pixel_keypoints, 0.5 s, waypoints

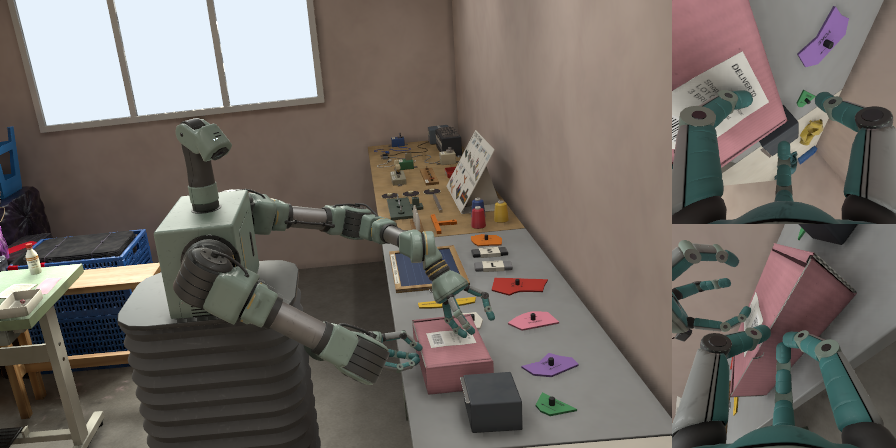R 197 334 1680, 98 18 10, -20 93 31, 12, tips 0 -26 147, 7 3 146, -7 4 146. L 345 254 1671, 53 83 -20, 85 -50 16, 80, tips 0 48 147, 43 -23 147, -41 -24 146. Base. Camera 934, -11 -94 -32

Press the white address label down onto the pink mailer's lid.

R531685500578690501576702500t500501499i499500499m502500499 L593595502637637502602672501t500500500i512490500m500500500 B500500500
